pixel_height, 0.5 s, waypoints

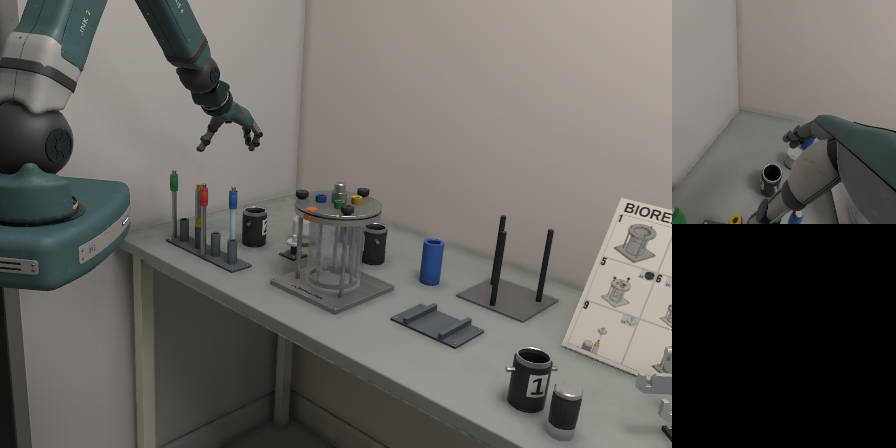R -217 342 1500, -27 87 41, 84 0 55, 96, tips 15 -12 123, 24 105 125, 7 106 125. Base. Camera 596, 2 32 95, 100 -7 0

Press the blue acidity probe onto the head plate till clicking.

R228145255492489490459t500528501i500478501m500476500 B500500500
